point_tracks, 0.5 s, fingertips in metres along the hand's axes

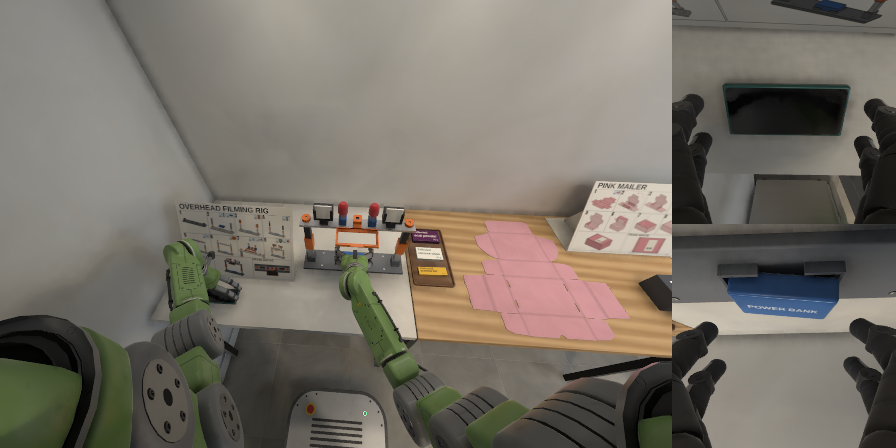R 69 114 928, 6 -25 97, -100 -5 4, 108, tips 19 -62 147, 18 62 146, -18 62 147, -18 -62 147. L -431 245 867, 0 63 78, 100 5 -4, 126, tips 18 74 146, 18 -74 146, -18 -73 147, -18 74 146. Base. Camera 1668, 0 -64 -77
0: (353.4, 265.2, 0.812)
1: (369.3, 253.2, 0.925)
2: (336.4, 251.3, 0.930)
3 thumb: (0.019, -0.062, 0.147)
4 index: (0.018, 0.062, 0.146)
5 middle: (-0.018, 0.062, 0.147)
6 ring: (-0.018, -0.062, 0.147)
10: (201.9, 275.1, 0.774)
11: (236.0, 291.6, 0.864)
12: (196.8, 289.2, 0.871)
13 thumb: (0.018, 0.074, 0.146)
14 index: (0.018, -0.074, 0.146)
15 middle: (-0.018, -0.073, 0.147)
16 ring: (-0.018, 0.074, 0.146)
base: (0.000, 0.000, 0.000)

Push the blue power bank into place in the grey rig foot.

0: (353.7, 265.1, 0.821)
1: (369.4, 253.3, 0.935)
2: (336.9, 251.3, 0.940)
3 thumb: (0.018, -0.062, 0.147)
4 index: (0.018, 0.062, 0.147)
10: (201.8, 275.1, 0.774)
11: (236.0, 291.6, 0.864)
12: (196.8, 289.2, 0.871)
14 index: (0.018, -0.074, 0.147)
15 middle: (-0.018, -0.074, 0.146)
16 ring: (-0.018, 0.073, 0.147)
